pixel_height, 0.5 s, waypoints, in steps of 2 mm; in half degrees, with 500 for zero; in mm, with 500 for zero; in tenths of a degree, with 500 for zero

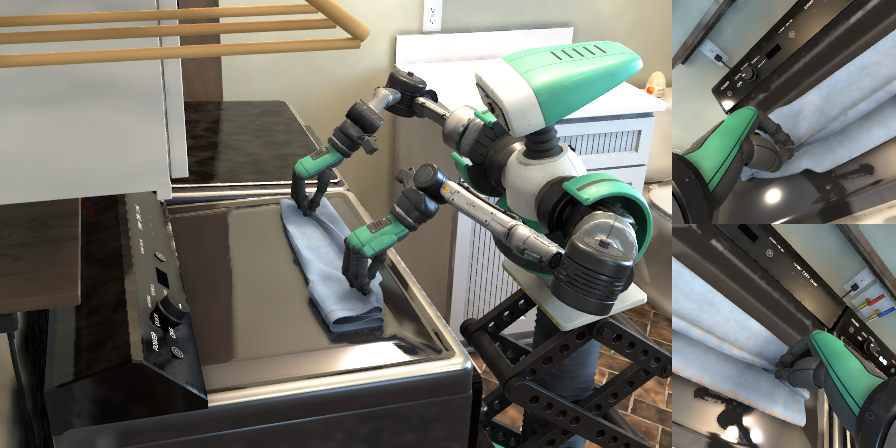R -47 747 1657, -9 100 -2, -96 -9 -28, 0, tips 15 43 125, 20 55 127, 2 49 125, -13 47 121, -27 48 109. L 52 749 1347, -10 99 -2, 96 10 26, 0, tips 16 -38 124, 22 -50 126, 8 -49 125, -12 -47 122, -27 -49 109. Base. Camera 1734, 0 43 90, 100 -1 0

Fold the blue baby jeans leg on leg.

R308205497499500501500t504538480i499478490m503490494r500500500l500501500 L359279496500500501500t503467483i497520491m497510494r500499500l500500500 B500500500
